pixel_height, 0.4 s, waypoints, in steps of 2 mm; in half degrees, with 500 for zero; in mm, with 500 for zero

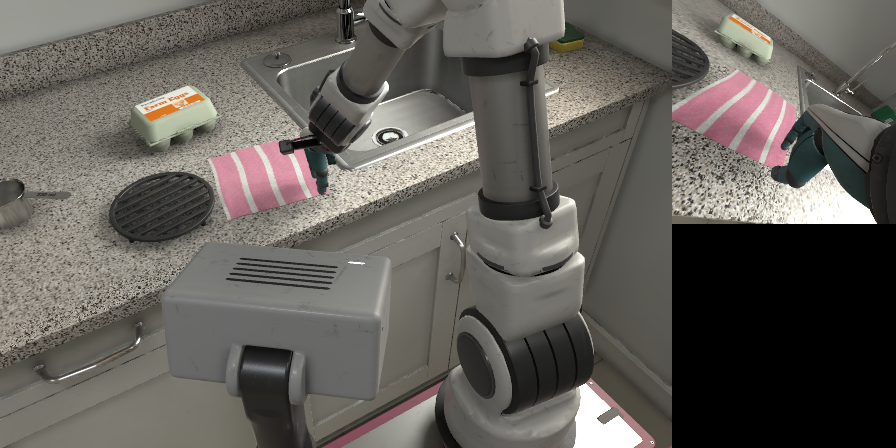R -59 683 861, -1 100 3, -27 -3 96, 18, tips 15 23 124, 15 68 126, 6 43 75, -10 40 66. Camera 1625, -3 68 74, 100 4 0

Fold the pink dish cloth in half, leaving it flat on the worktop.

R318178470499496500499t500501501i500501501m500500500r500500500
